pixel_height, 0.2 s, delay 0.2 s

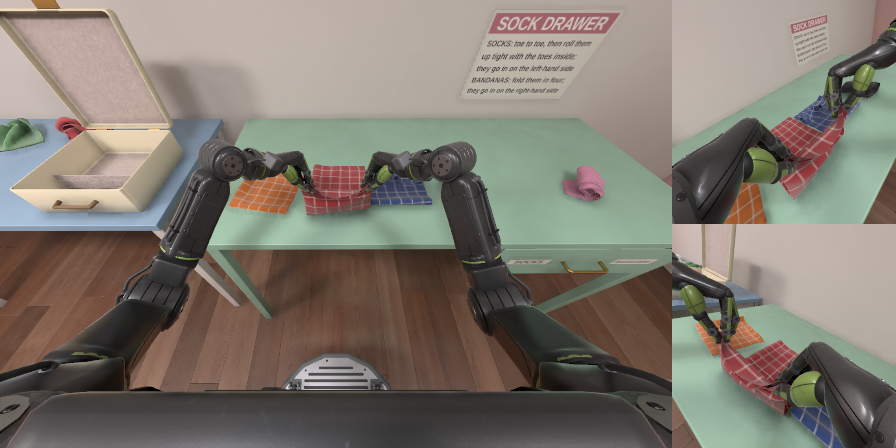R 83 408 446, -44 90 3, -35 -20 91, 0, tips 15 41 125, 21 52 126, 3 49 125, -11 43 120, -28 49 109. L -73 405 443, 43 90 3, -39 22 -89, 0, tips 15 -39 126, 23 -52 126, 4 -52 127, -13 -47 122, -28 -49 109. Base. Head 0 52. Camera 721, 0 79 61, 100 0 0

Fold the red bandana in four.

R366185314500500500501t504537481i498478490m502492495r500500499l500500500 L307185318500500500500t505461480i496521490m501512494r500500500l500499500 B525499500
